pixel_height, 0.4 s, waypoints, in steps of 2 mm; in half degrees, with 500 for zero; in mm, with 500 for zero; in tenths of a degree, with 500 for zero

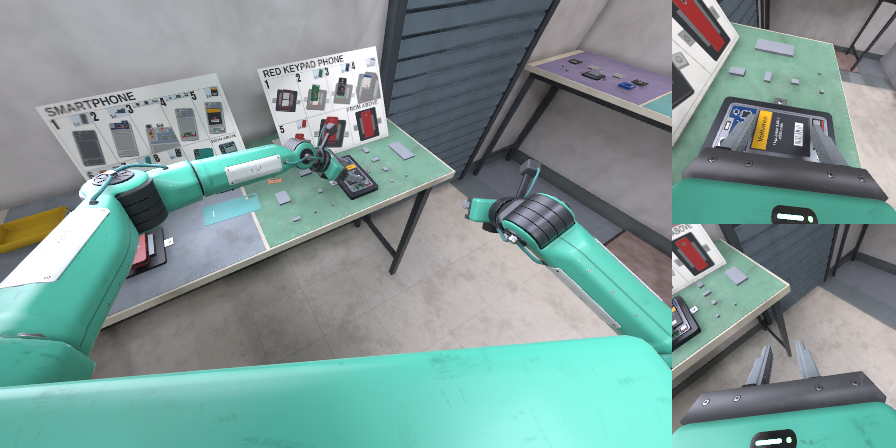R 351 450 408, 9 65 76, 99 -1 -11, 34. L 49 510 614, 71 59 38, 47 0 -88, 81. Base. Camera 1388, 0 79 61, 100 0 0

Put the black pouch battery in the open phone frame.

R475204469500500500500 L350171437500500500497
